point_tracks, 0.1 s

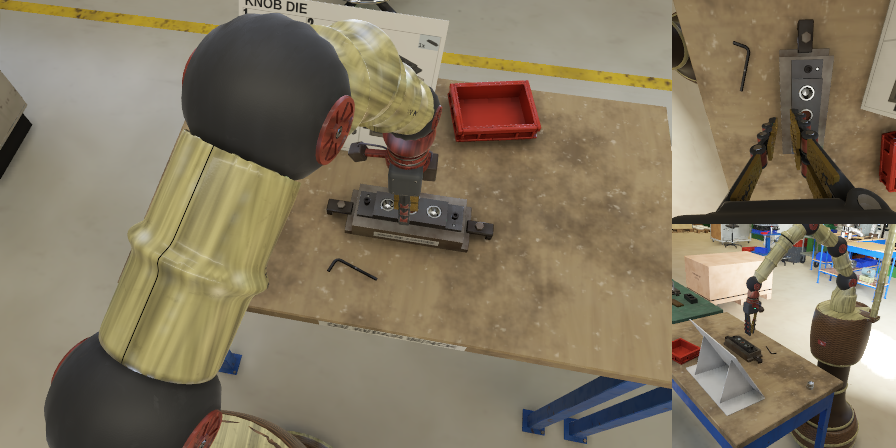R 127 -25 973, 9 47 88, 17 -87 45, 20. Base. Camera 968, -2 -47 -88
0: (406.0, 172.8, 0.868)
1: (403.0, 218.6, 0.964)
2: (405.5, 199.9, 0.982)
base: (0.000, 0.000, 0.000)

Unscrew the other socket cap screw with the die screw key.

0: (378.3, 190.2, 0.869)
1: (374.4, 234.0, 0.965)
2: (380.6, 215.7, 0.983)
